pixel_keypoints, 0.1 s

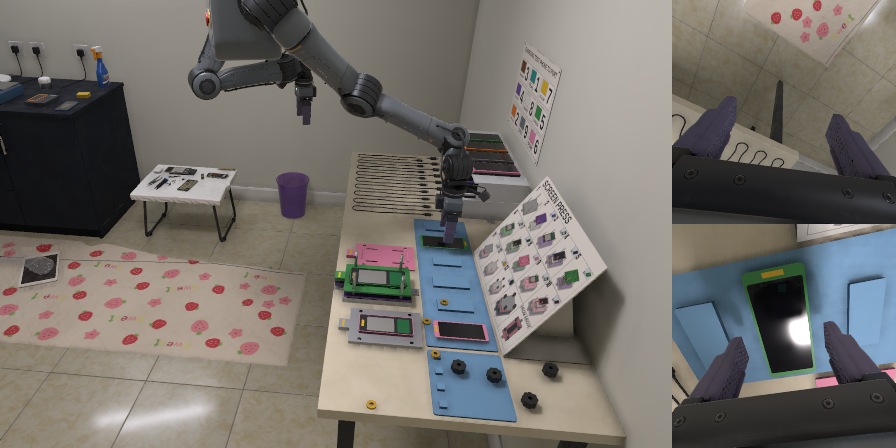R 329 19 1490, -3 86 51, -8 51 -86, 80. L -123 -405 1895, -3 86 52, -27 -50 82, 94. Base. Camera 828, 3 -86 -52

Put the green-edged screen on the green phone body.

R613465508605505507609531508 L467292500
